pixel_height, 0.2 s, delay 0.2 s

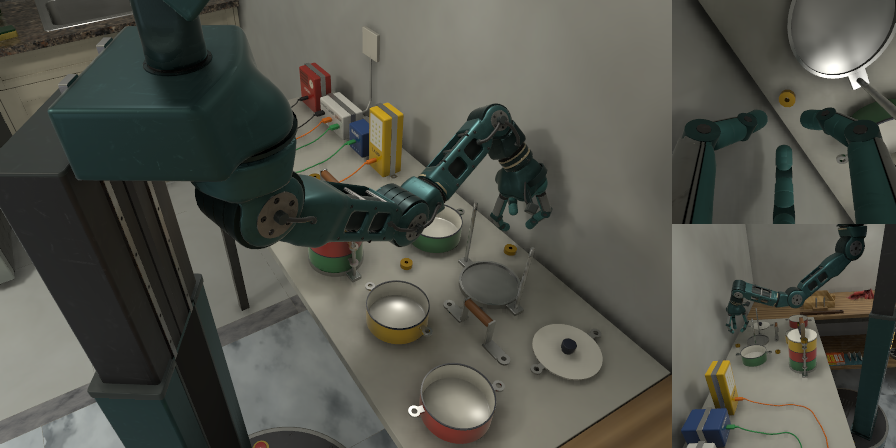R 357 751 857, 12 99 8, -84 6 54, 39, tips 0 -28 153, 24 14 153, -24 14 153. Base. Camera 860, -2 66 75, 100 4 0

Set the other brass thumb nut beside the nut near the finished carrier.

R511234058499502501501t500500500i500499500m500500500 B500500500
